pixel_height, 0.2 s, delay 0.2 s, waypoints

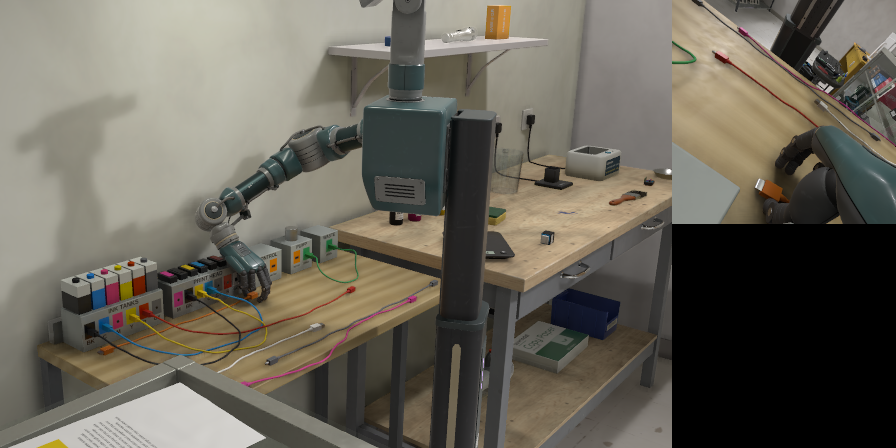R -189 731 1806, 7 100 6, 81 -2 -59, 36, tips 17 21 124, 23 72 126, 6 72 125, -10 40 66, -21 39 59. Base. Camera 746, 1 29 96, 100 -2 0

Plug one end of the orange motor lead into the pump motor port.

R252293014499501498486t498507500i500490500m500493500r500500500l499500500 B500500500
